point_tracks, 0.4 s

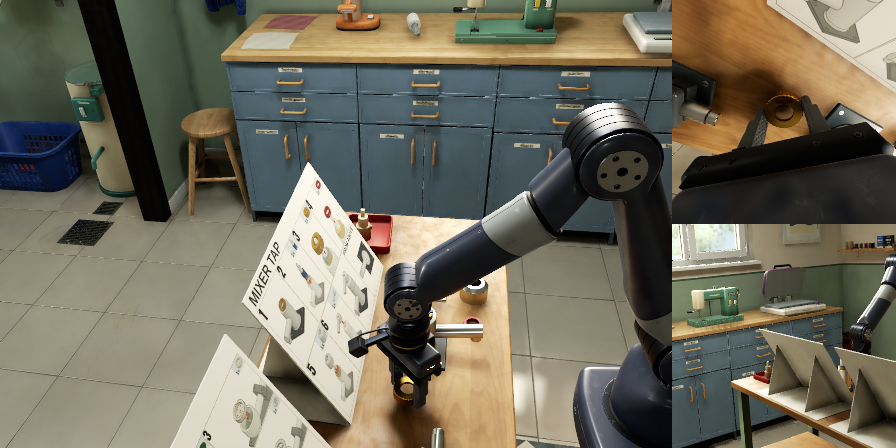R 124 283 1007, 8 81 58, -55 -45 70, 49. Camera 1649, -6 -82 -58
0: (406.7, 339.0, 0.938)
1: (420.4, 401.3, 0.983)
2: (394.5, 375.2, 1.032)

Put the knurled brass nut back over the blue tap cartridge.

0: (407.6, 313.6, 0.910)
1: (423.0, 374.2, 0.963)
2: (393.1, 357.7, 0.996)
